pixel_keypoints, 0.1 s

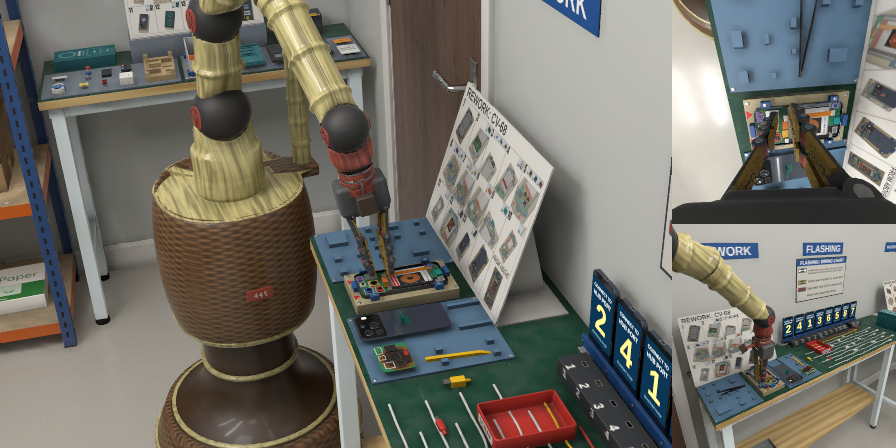R 78 71 1803, 22 84 49, 95 -29 7, 19. Base. Camera 1782, -7 -88 -48

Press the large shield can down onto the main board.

R528474500 B500500500
